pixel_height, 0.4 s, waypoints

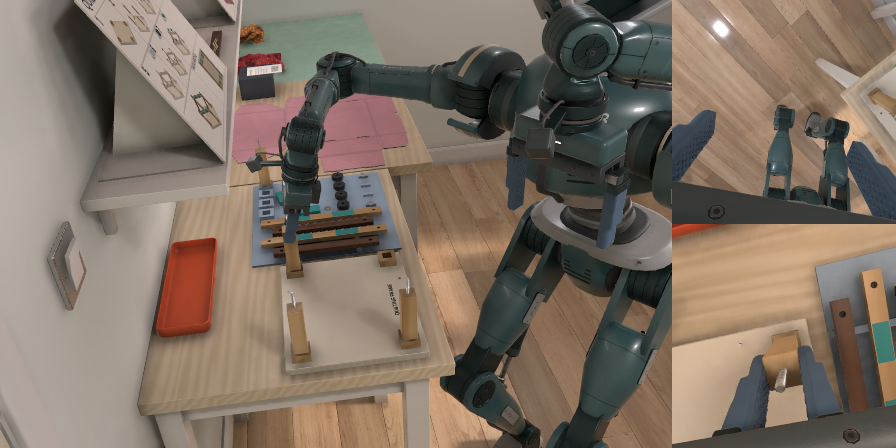R -151 723 1094, -25 97 -2, -10 -1 100, 25. L 225 442 662, 0 100 0, -65 0 76, 110. Base. Camera 840, -4 55 84, 100 8 0

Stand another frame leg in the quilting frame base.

R288231117500500500515 L558215398 B500500500
